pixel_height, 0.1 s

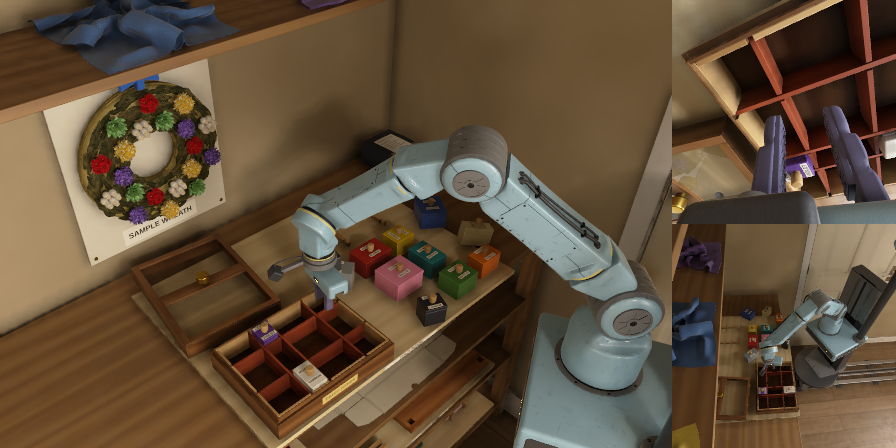R -32 895 941, 1 100 -1, 52 -1 -86, 28. Camera 1015, 0 60 80, 100 0 0

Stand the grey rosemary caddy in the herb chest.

R324274120500502500500
